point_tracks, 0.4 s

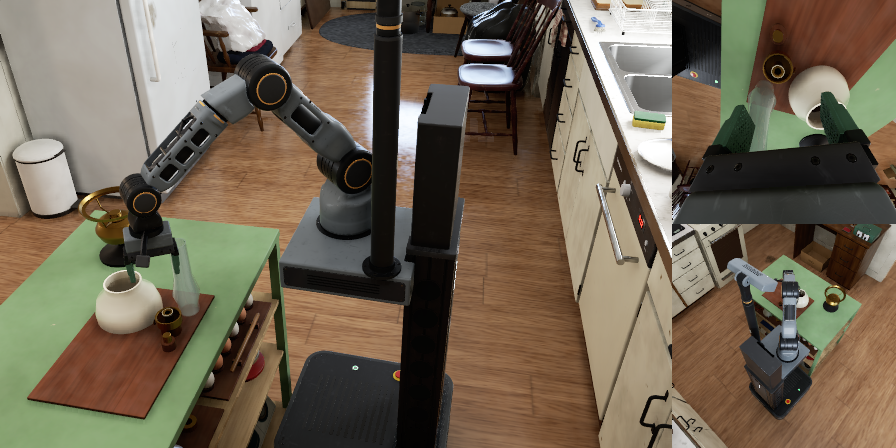R -398 99 1360, -1 84 54, -94 18 -29, 82. Base. Camera 1017, -2 -83 -55
0: (144.5, 222.3, 1.295)
1: (176.8, 263.7, 1.375)
2: (128.9, 273.0, 1.345)
base: (0.000, 0.000, 0.000)

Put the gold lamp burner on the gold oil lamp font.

0: (147.8, 232.5, 1.309)
1: (181.6, 273.1, 1.386)
2: (134.3, 280.9, 1.366)
